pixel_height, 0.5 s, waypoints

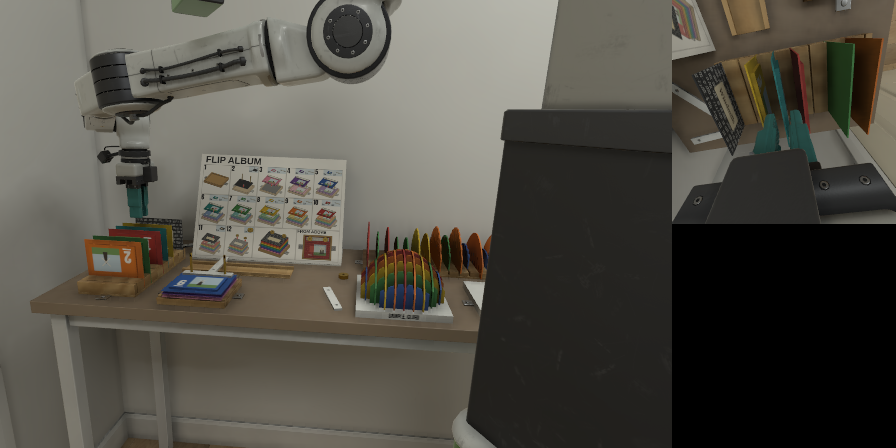R -481 246 998, 0 100 -3, -6 -3 -100, 16. Base. Camera 372, 1 25 97, 100 -4 0

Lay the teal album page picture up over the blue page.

R140232072500501500500
